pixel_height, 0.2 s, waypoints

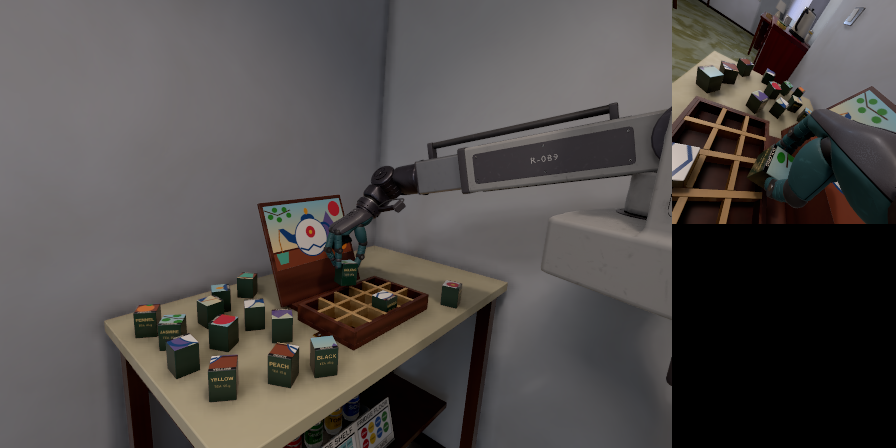R 31 288 857, -4 99 -11, -92 -8 -39, 37, tips 15 15 122, 24 67 123, 6 68 123, -8 29 64, -17 31 56. Base. Camera 390, 1 22 98, 100 -4 0

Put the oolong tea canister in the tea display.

R333268100498457500486t501511498i499493499m500495499r500500500l501500501 B500500500
